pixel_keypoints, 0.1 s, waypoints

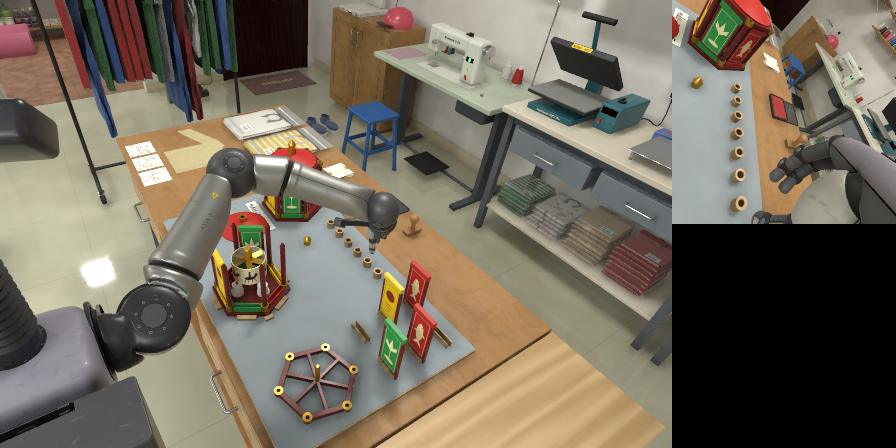R 90 48 1041, -6 78 63, 22 -60 77, 27, tips 13 20 104, 20 59 105, 5 59 105, -8 34 56. Base. Camera 931, 5 -77 -63

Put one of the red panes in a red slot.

R573474506561541509571526503t500500500i500500500m500500499r500500500 B500500500
